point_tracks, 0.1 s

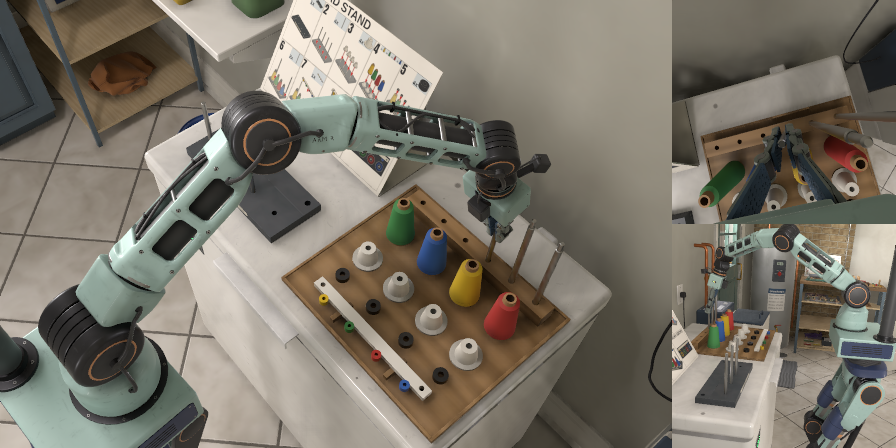R 292 10 1296, 21 42 88, 63 63 -45, 8. Base. Camera 1209, -1 -58 -82
0: (495.7, 198.5, 1.191)
1: (490.9, 223.6, 1.303)
2: (502.4, 233.5, 1.290)
base: (0.000, 0.000, 0.000)

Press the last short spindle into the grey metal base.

0: (500.2, 181.2, 1.153)
1: (496.6, 210.1, 1.263)
2: (505.0, 217.2, 1.254)
